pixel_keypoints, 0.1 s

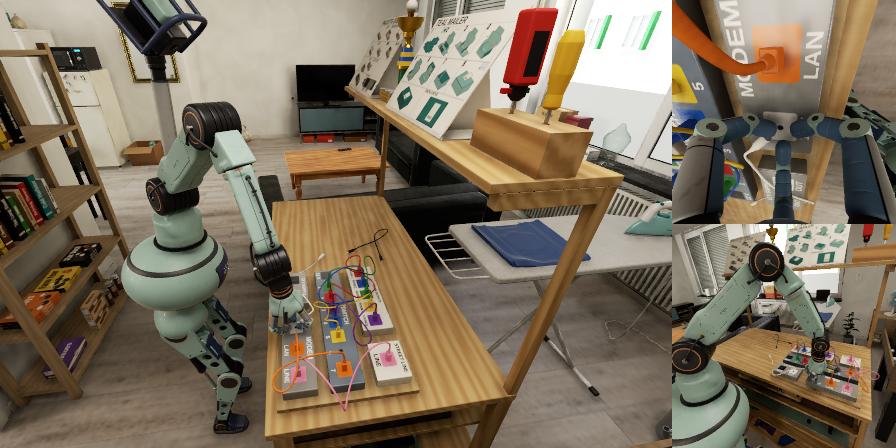R -120 293 907, 13 80 59, -92 -13 37, 18, tips 0 -18 133, 14 8 132, -14 7 132. Base. Camera 1580, 0 -87 -50

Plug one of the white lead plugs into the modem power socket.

R448610500464654498451648502t500499499i502501501m498502501 B500500500
